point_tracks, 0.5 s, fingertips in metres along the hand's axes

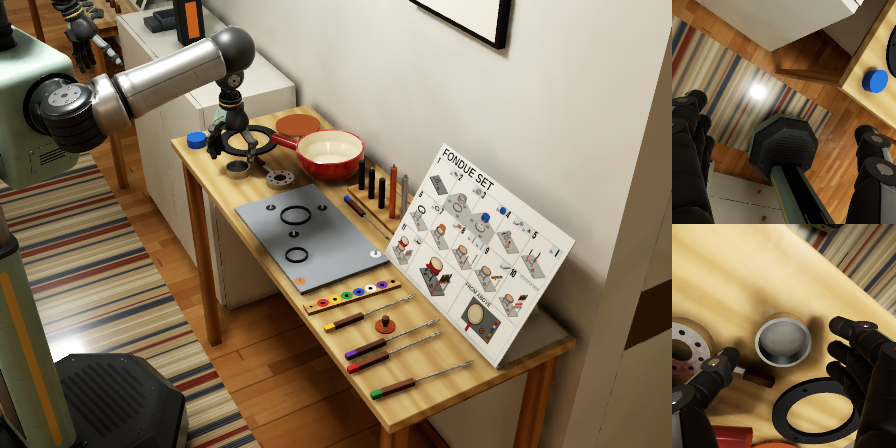R -276 -189 2080, -3 80 60, -92 -25 29, 80, tips 0 -50 145, 23 47 146, 0 47 146, -23 47 146. L -684 -471 2251, 34 76 55, 79 8 -60, 126, tips 0 76 145, 23 -74 147, 0 -74 147, -23 -74 147. Base. Camera 1135, -1 -81 -59
0: (230.3, 113.7, 2.008)
1: (249.1, 157.1, 2.065)
2: (216.5, 148.8, 2.094)
3 thumb: (0.000, -0.050, 0.145)
4 index: (0.023, 0.047, 0.146)
5 middle: (0.000, 0.047, 0.146)
6 ring: (-0.023, 0.047, 0.146)
10: (79.4, 24.9, 2.185)
11: (116.6, 60.7, 2.207)
12: (86.1, 63.1, 2.295)
13 thumb: (0.000, 0.076, 0.145)
14 index: (0.023, -0.074, 0.147)
15 middle: (0.000, -0.074, 0.147)
16 ring: (-0.023, -0.074, 0.147)
base: (0.000, 0.000, 0.000)

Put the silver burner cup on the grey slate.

0: (232.6, 114.5, 2.025)
1: (251.2, 157.7, 2.082)
2: (219.1, 149.1, 2.113)
